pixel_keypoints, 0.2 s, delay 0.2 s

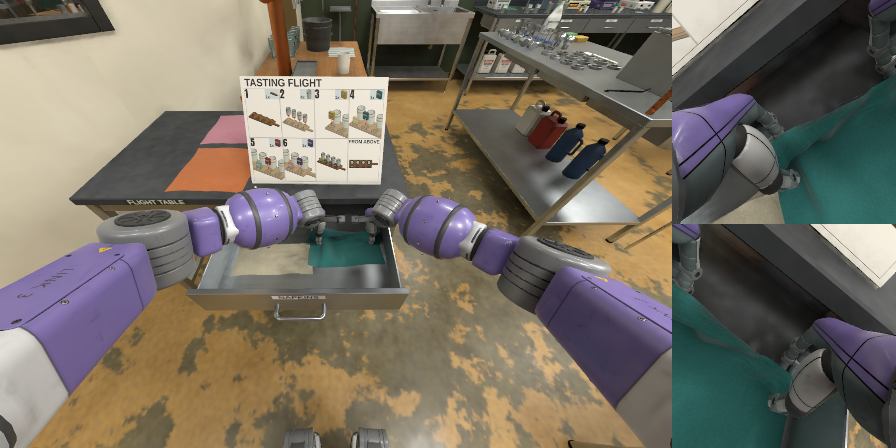R 112 38 730, 0 74 67, -1 -67 74, 31, tips 15 24 125, 21 70 126, 4 69 125, -12 69 122. L -54 39 729, 0 74 67, 1 67 -74, 32, tips 15 -23 125, 21 -70 125, 4 -70 125, -13 -68 122. Base. Head 0 50. Camera 1330, 0 -64 -77

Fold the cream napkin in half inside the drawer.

R537471498534525493532506503t500499500i500500500m500501500r500501500 L480472498482526493483506503t500501500i500499500m500500500r500497500 B500500500
